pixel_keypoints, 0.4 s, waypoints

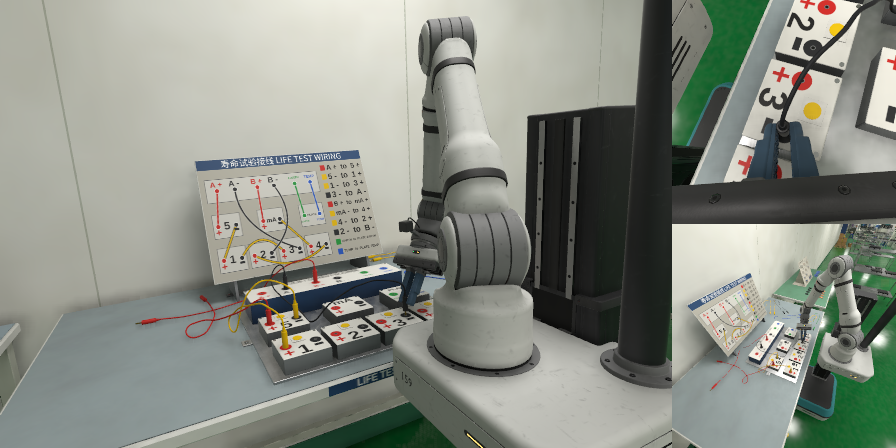R 163 171 896, -35 90 -26, -73 -8 68, 11. Base. Camera 421, -7 -98 -19

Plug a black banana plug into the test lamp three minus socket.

R585541501574614505566611497 B500500500
